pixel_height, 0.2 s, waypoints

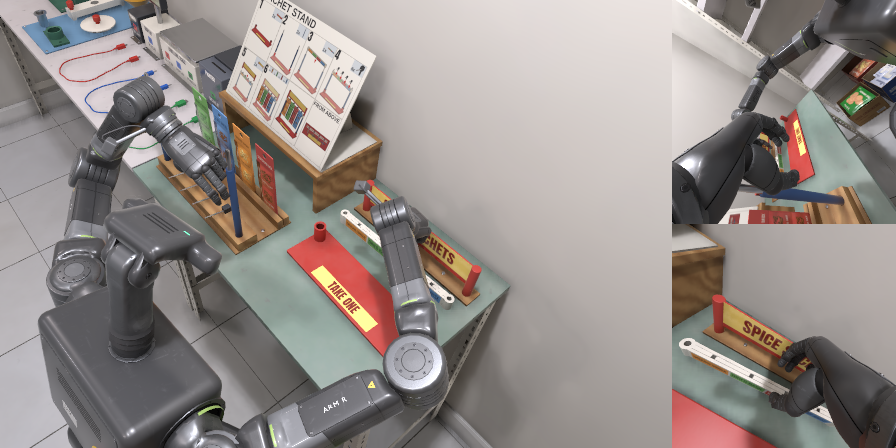R 188 912 758, -12 98 13, 74 0 67, 40, tips 15 19 125, 24 74 125, 6 74 125, -10 40 66, -21 39 60. L -217 758 740, 35 93 4, -66 22 72, 46, tips 15 -17 124, 23 -77 125, 6 -78 125, -10 -40 66, -21 -39 60. Base. Camera 1003, 4 75 66, 100 -5 0

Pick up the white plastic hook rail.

R396241076500500500501t500500500i500500500m500500500r500500500l500500500 L206189229519529479501t500500500i500500500m500500500r500500500l501500499 B500500500
